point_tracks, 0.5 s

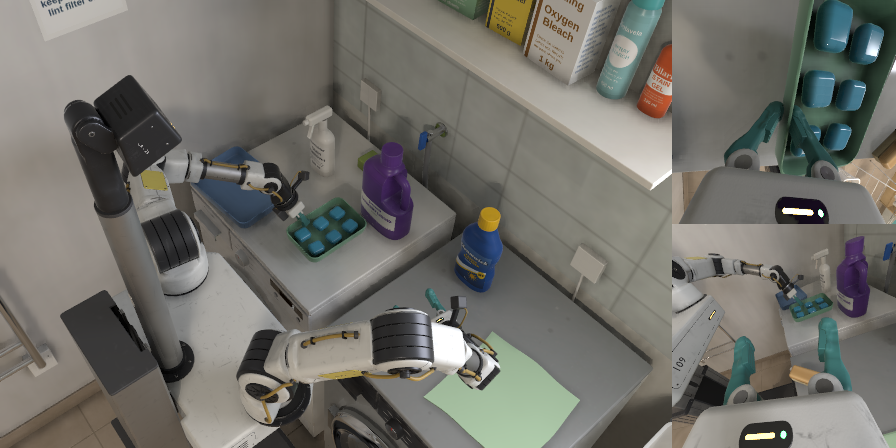R 161 164 1371, -55 -56 62, 83 -36 43, 72. L -90 -11 1827, 41 54 73, 58 47 -67, 2. Camera 1478, 1 -64 -77
0: (451.7, 341.5, 1.297)
1: (395.4, 311.8, 1.352)
2: (430.3, 293.7, 1.391)
10: (281.4, 194.1, 1.739)
11: (304.3, 220.9, 1.820)
12: (299.9, 217.2, 1.835)

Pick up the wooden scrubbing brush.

0: (425.9, 313.7, 1.402)
1: (382.5, 288.1, 1.486)
2: (414.6, 298.3, 1.529)
10: (280.8, 193.8, 1.739)
11: (303.9, 220.4, 1.820)
12: (300.0, 217.1, 1.834)
